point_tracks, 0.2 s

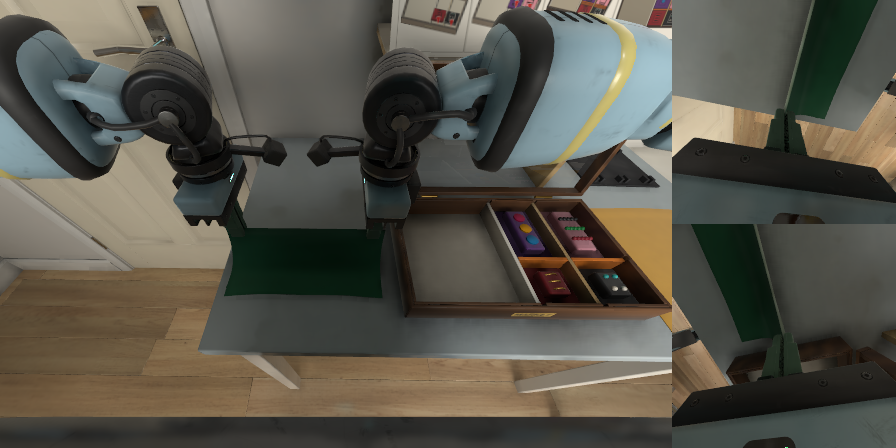R 61 9 402, -1 62 78, 1 -78 62, 3. L -161 6 403, -1 63 78, -1 78 -63, 3. Base. Head 0 52. Camera 391, 0 -62 -78
0: (384.3, 170.2, 0.308)
1: (372.8, 234.1, 0.395)
2: (371.7, 223.0, 0.409)
10: (207.7, 167.8, 0.310)
11: (234.8, 232.1, 0.396)
12: (238.5, 221.2, 0.411)
base: (0.000, 0.000, 0.000)
head: (0.000, 0.900)

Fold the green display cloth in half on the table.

0: (380.4, 173.1, 0.339)
1: (370.7, 231.9, 0.425)
2: (369.6, 220.8, 0.440)
10: (219.1, 171.0, 0.340)
11: (241.7, 230.2, 0.427)
12: (245.2, 219.2, 0.442)
head: (0.000, 0.898)
